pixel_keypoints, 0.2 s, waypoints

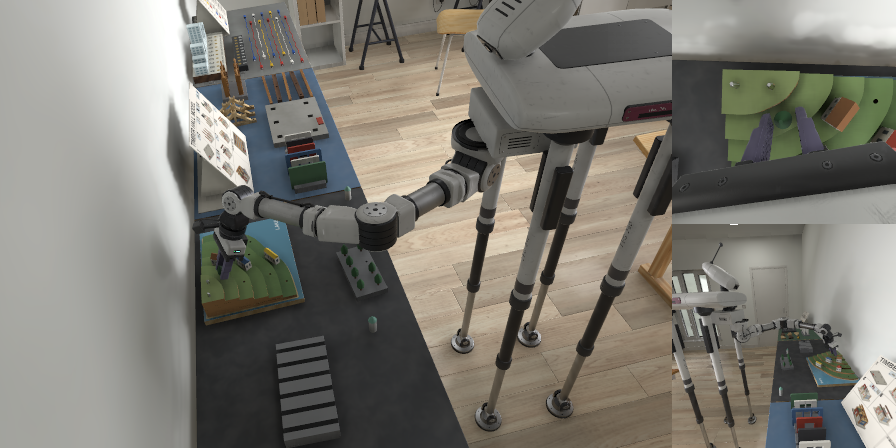R -306 125 1361, -29 82 48, -47 -56 68, 29. Base. Camera 1084, -8 -73 -68

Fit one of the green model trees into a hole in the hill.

R395514500 B500500500
